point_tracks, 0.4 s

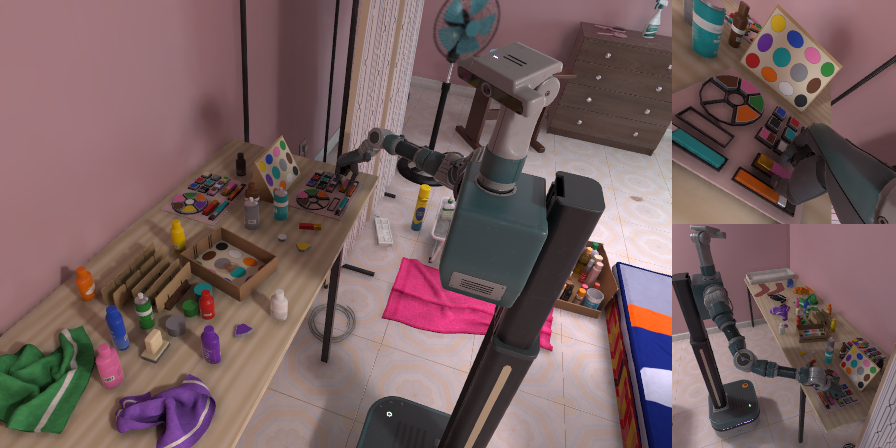R 34 -156 1769, -8 79 60, -94 -26 21, 9, tips 15 29 124, 15 64 125, 6 43 74, -10 41 66, -22 40 58. Base. Camera 988, 9 -79 -61
0: (347.4, 151.9, 1.697)
1: (347.9, 181.6, 1.766)
2: (340.4, 179.7, 1.772)
3: (0.015, 0.029, 0.124)
4: (0.015, 0.064, 0.125)
5: (0.006, 0.043, 0.074)
6: (-0.010, 0.041, 0.066)
7: (-0.022, 0.040, 0.058)
base: (0.000, 0.000, 0.000)

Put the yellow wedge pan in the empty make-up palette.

0: (347.5, 149.8, 1.691)
1: (348.1, 179.7, 1.761)
2: (340.5, 177.8, 1.767)
5: (0.006, 0.044, 0.075)
7: (-0.021, 0.039, 0.060)
